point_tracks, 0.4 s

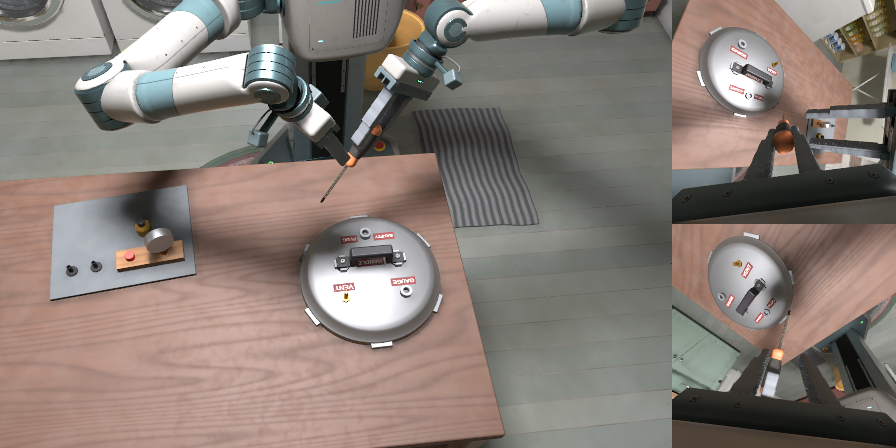R -8 -143 1086, 35 31 89, -65 -60 47, 56. L 56 -164 1112, -54 72 45, -63 2 -78, 29. Base. Camera 1109, 3 -53 -85
0: (305.6, 117.4, 0.980)
1: (343.7, 158.5, 1.069)
2: (317.7, 136.7, 1.104)
10: (400.6, 86.9, 1.059)
11: (356.7, 136.7, 1.093)
12: (371.4, 139.2, 1.131)
base: (0.000, 0.000, 0.000)

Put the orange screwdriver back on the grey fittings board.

0: (315.9, 112.2, 0.963)
1: (352.2, 153.2, 1.055)
2: (328.3, 127.3, 1.087)
10: (400.4, 86.3, 1.062)
11: (357.9, 136.1, 1.100)
12: (369.3, 138.0, 1.130)
